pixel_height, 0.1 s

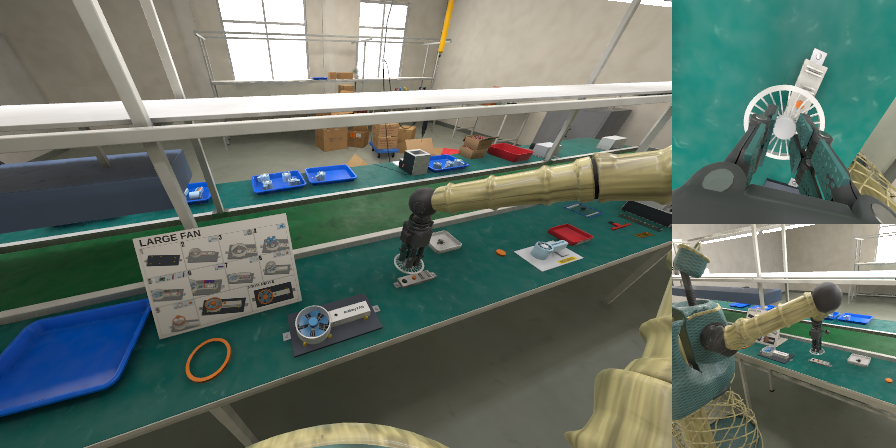R 259 559 570, 1 100 1, 37 0 -93, 26. Head -10 36. Camera 657, 0 58 81, 100 0 0

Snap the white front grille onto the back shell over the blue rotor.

R397264098500499500492 E501500
